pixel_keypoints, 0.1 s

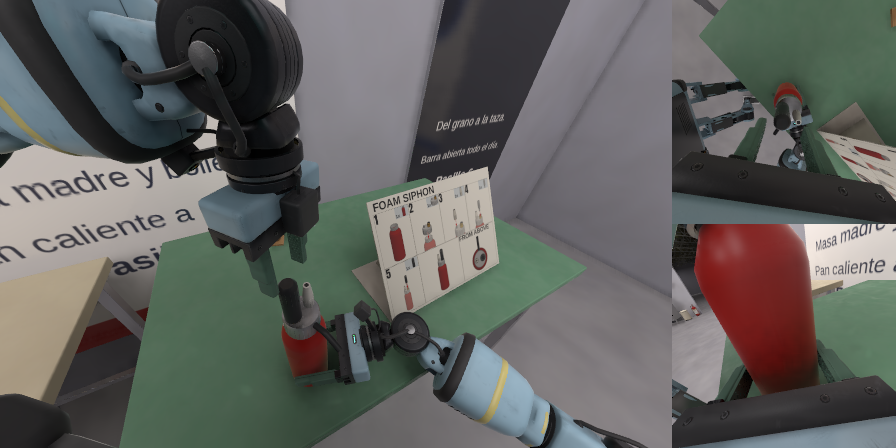R -65 256 437, -98 21 4, -10 -60 79, 76. L -63 55 276, 0 80 60, 45 -54 71, 48. Base. Head 12 37. Camera 522, 0 -80 -60

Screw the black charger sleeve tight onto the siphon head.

R526676499466731510466662490 L431443513463548503431601517 B500500500 E499500
